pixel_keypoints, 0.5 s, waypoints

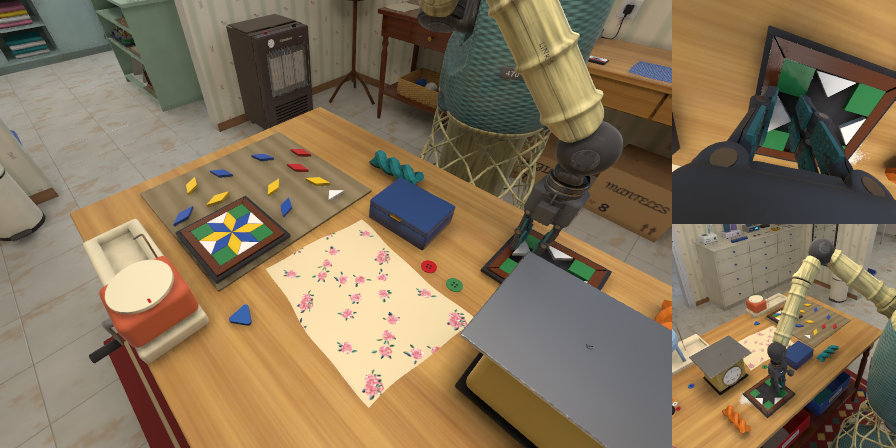R 410 39 700, 2 70 71, 68 52 -52, 26. Base. Camera 577, -1 -70 -71

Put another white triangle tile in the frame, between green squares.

R717467508681522504700537509 B500500500
